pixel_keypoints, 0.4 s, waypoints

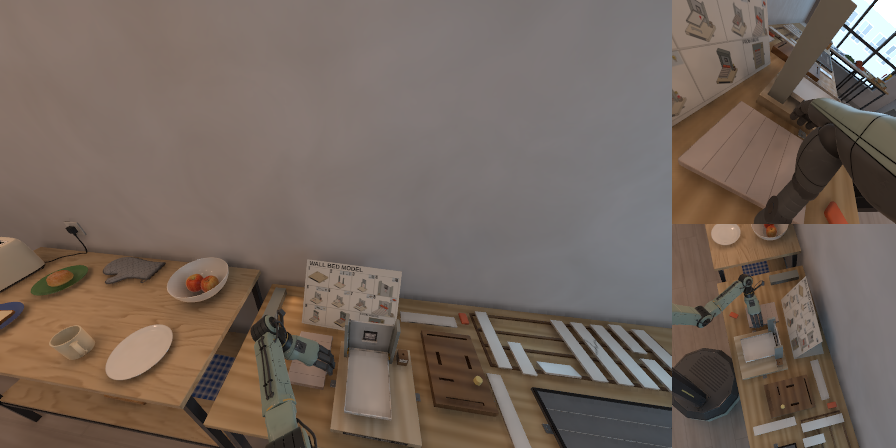R -103 524 866, 1 80 60, 99 8 -13, 115, tips 19 -32 136, 27 145 136, 5 145 137, -16 146 132. Base. Head -30 33. Camera 957, 0 -84 -55

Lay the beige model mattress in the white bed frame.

R470685519457700517490710517t501498499i500501500m500501500r500500500 B500500500
